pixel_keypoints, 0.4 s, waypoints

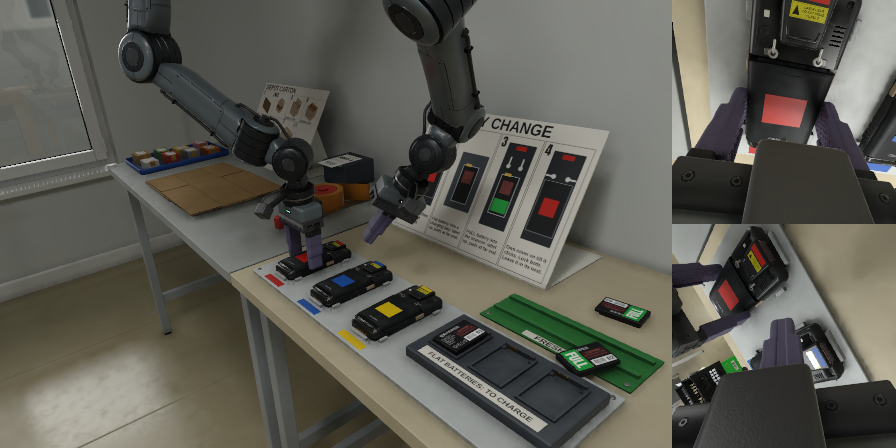R 68 21 991, -51 71 48, 86 40 32, 0. L -64 66 1027, 8 91 40, 58 28 -76, 66. Base. Camera 489, -8 -92 -40

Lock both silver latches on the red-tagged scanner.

R567448500 L462467501481558497457536504 B500500500
